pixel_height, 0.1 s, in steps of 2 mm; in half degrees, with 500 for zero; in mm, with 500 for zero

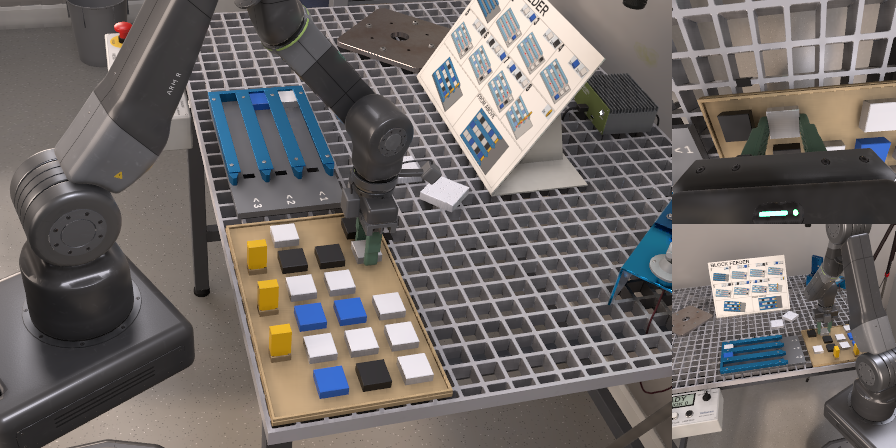R 105 886 1026, 0 100 0, 25 0 -97, 39. Camera 1771, 4 63 77, 100 -6 0

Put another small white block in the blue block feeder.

R364238450500500500490
